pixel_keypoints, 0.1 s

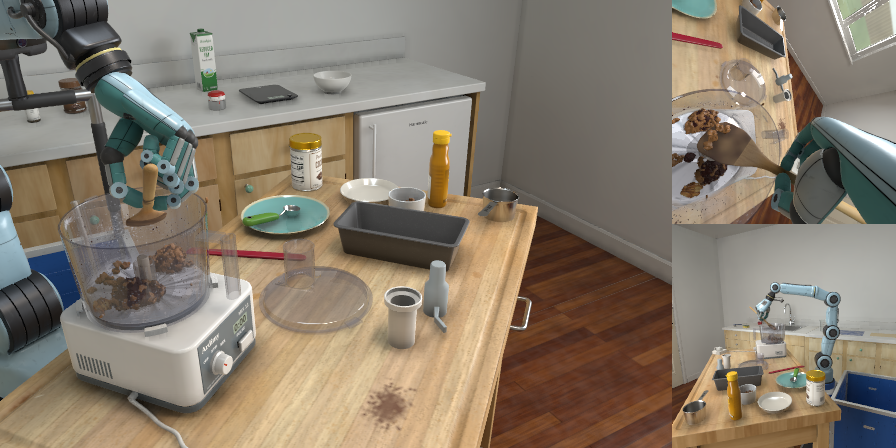R -234 -16 741, -11 99 -4, 94 12 31, 0, tips 21 43 128, 22 66 130, 8 53 75, -12 52 67, -26 50 61. Camera 592, -1 -89 -45

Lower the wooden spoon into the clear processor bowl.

R320326541301455514317459512t501519489i503483489m500500501r500500500l500500500
